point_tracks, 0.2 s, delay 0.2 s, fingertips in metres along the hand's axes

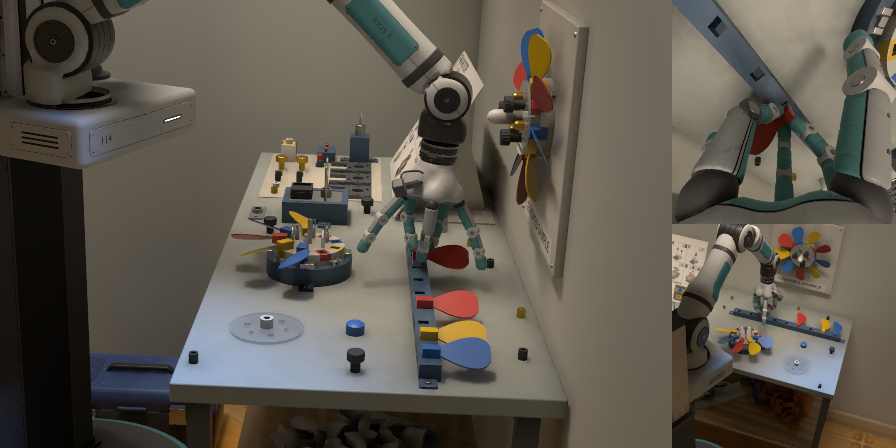R 137 41 1698, -14 94 31, 3 -31 95, 12, tips 0 -14 147, 94 -31 143, 8 12 146, -8 12 146, -94 -30 143. Camera 614, 3 -95 -31
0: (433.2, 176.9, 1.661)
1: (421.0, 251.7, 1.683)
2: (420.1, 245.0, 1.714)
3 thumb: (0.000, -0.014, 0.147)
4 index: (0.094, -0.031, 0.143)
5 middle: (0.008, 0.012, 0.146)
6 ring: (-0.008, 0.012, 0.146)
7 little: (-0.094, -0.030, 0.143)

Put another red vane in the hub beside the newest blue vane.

0: (425.2, 146.5, 1.644)
1: (412.2, 220.9, 1.673)
2: (413.0, 217.2, 1.692)
3 thumb: (0.000, -0.001, 0.138)
4 index: (0.090, -0.030, 0.145)
5 middle: (0.004, 0.003, 0.141)
6 ring: (-0.004, 0.002, 0.140)
7 little: (-0.090, -0.029, 0.145)
